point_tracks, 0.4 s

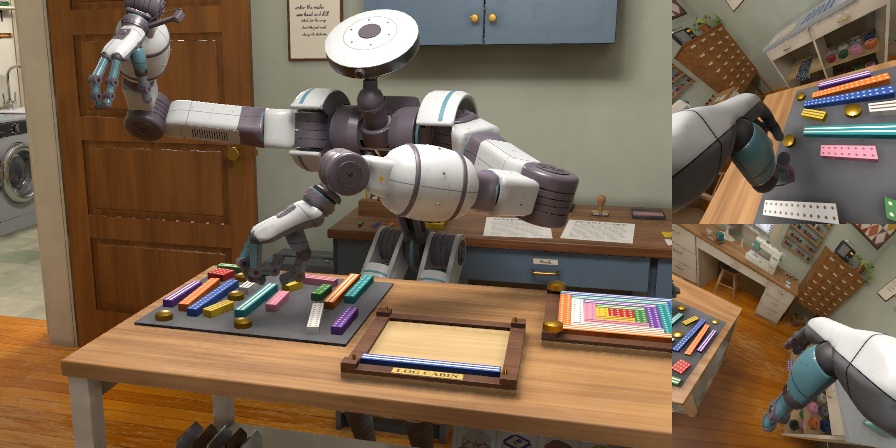R -487 -291 1829, 2 97 23, -46 21 -86, 119, tips 21 -14 152, 30 130 154, 6 130 155. L -118 115 1476, -7 98 21, 95 1 30, 12, tips 24 -35 133, 26 -81 135, 9 -54 93. Base. Camera 1383, -1 -97 -23
0: (121.0, 44.4, 1.802)
1: (145.1, 95.4, 1.889)
2: (103.6, 99.6, 1.769)
3: (0.021, -0.014, 0.152)
4: (0.030, 0.130, 0.154)
5: (0.006, 0.130, 0.155)
10: (275.3, 221.8, 1.452)
11: (280.0, 284.2, 1.481)
12: (263.5, 284.5, 1.472)
13: (0.024, -0.035, 0.133)
14: (0.026, -0.081, 0.135)
15: (0.009, -0.054, 0.093)
base: (0.000, 0.000, 0.000)

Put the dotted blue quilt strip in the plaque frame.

0: (121.0, 44.3, 1.802)
1: (145.1, 95.3, 1.889)
2: (103.6, 99.5, 1.770)
10: (239.4, 218.6, 1.518)
11: (245.2, 278.6, 1.546)
12: (229.1, 277.6, 1.546)
14: (0.026, -0.080, 0.135)
15: (0.009, -0.054, 0.092)
